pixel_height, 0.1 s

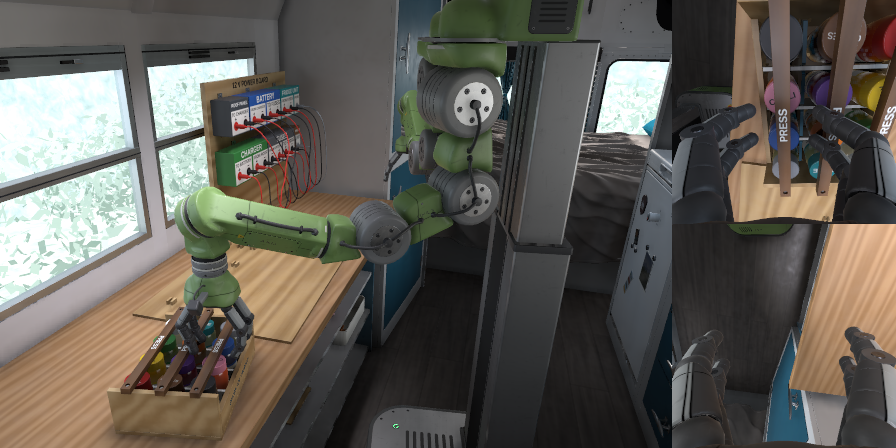R 252 464 1634, 0 100 0, -99 0 12, 126, tips 18 -74 147, 18 74 147, -18 74 147, -18 -74 147. L -215 526 738, 0 100 0, -99 0 13, 60, tips 19 38 146, 18 -38 147, -18 -38 147, -18 38 147. Base. Camera 634, 0 37 93, 100 0 0

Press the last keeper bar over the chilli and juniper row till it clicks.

R406176170r500500500 L217341110500500500501t500500500i500500500m500500500r500501500 B500500500
